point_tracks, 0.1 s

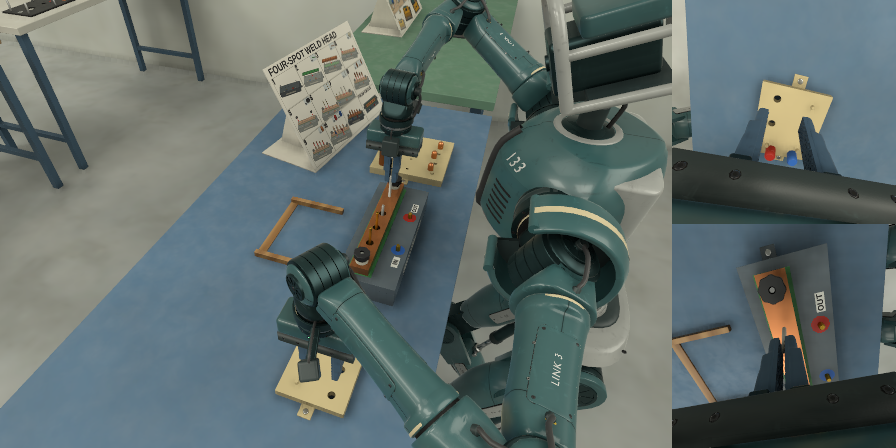R 124 -108 996, 1 74 67, 94 23 -26, 5. L -21 215 675, 0 74 67, -94 -23 26, 35. Base. Camera 736, -1 -74 -68
0: (394.6, 127.0, 0.915)
1: (385.0, 173.4, 1.000)
2: (395.7, 175.6, 0.993)
10: (319.0, 317.5, 0.595)
11: (304.4, 359.7, 0.682)
12: (338.4, 370.9, 0.668)
base: (0.000, 0.000, 0.000)

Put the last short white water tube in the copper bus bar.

0: (393.6, 132.4, 0.924)
1: (385.2, 178.1, 1.008)
2: (393.8, 179.9, 1.003)
